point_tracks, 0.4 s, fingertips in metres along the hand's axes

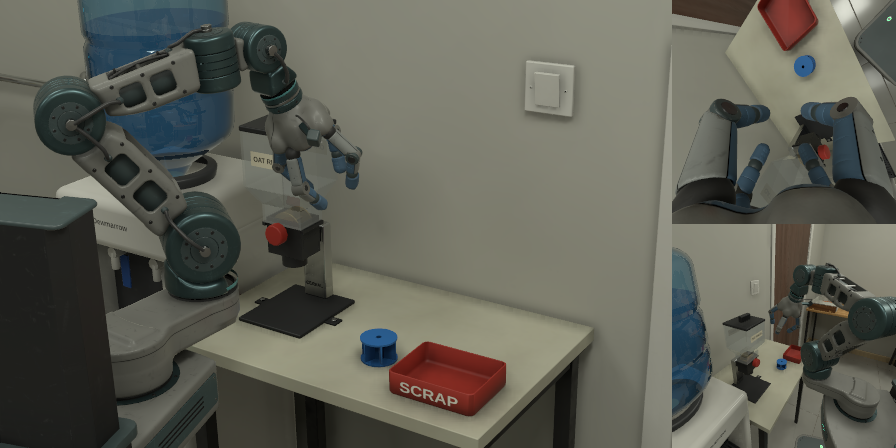R -11 -67 1754, 41 73 54, -85 8 53, 62, tips 0 -38 157, 43 0 158, 0 43 158, -43 0 158. Camera 1659, -4 -93 -36
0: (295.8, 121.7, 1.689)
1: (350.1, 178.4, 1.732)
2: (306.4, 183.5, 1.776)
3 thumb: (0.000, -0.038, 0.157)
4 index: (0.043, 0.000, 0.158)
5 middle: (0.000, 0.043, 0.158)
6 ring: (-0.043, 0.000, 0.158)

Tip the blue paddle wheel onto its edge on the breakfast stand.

0: (287.4, 174.8, 1.737)
1: (342.0, 228.3, 1.761)
2: (321.3, 232.8, 1.799)
3 thumb: (0.000, -0.025, 0.158)
4 index: (0.024, 0.000, 0.158)
5 middle: (0.000, 0.024, 0.158)
6 ring: (-0.024, 0.000, 0.158)
